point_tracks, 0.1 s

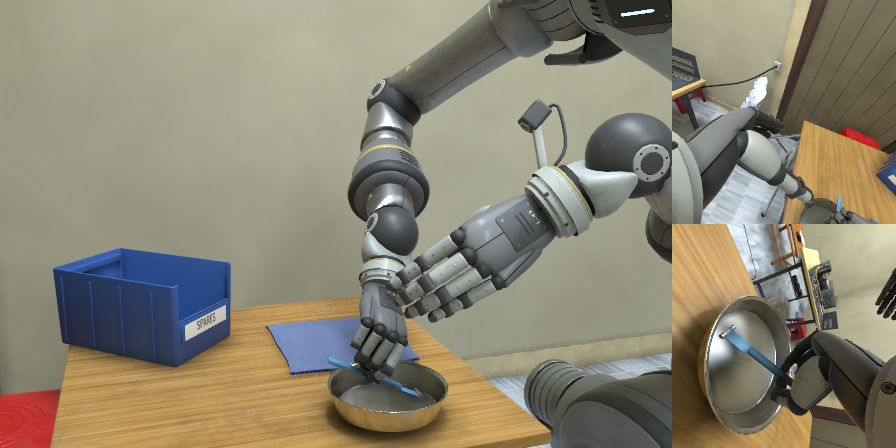R 35 191 815, -46 89 1, 31 18 -93, 1, tips 14 28 90, 15 47 92, 5 38 53, -9 36 47, -18 35 42. L 86 42 615, -57 47 67, 62 -30 73, 81, tips 13 10 103, 18 -89 104, 3 -89 105, -11 -90 102, -24 -88 86. Camera 952, 0 -98 -20
0: (408.5, 291.8, 0.813)
1: (360.4, 374.1, 0.825)
2: (366.5, 381.0, 0.805)
3: (0.014, 0.028, 0.090)
4: (0.015, 0.047, 0.092)
5: (0.005, 0.038, 0.053)
6: (-0.009, 0.036, 0.047)
7: (-0.018, 0.035, 0.042)
10: (525.8, 205.6, 0.534)
11: (453.1, 250.0, 0.652)
12: (397.6, 287.5, 0.578)
13: (0.013, 0.010, 0.103)
14: (0.018, -0.089, 0.104)
15: (0.003, -0.089, 0.105)
16: (-0.011, -0.090, 0.102)
17: (-0.024, -0.088, 0.086)

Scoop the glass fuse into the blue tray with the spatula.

0: (413.0, 291.6, 0.814)
1: (366.0, 375.6, 0.821)
2: (373.0, 381.9, 0.803)
3: (0.015, 0.034, 0.088)
4: (0.017, 0.041, 0.088)
5: (0.005, 0.037, 0.053)
6: (-0.009, 0.036, 0.046)
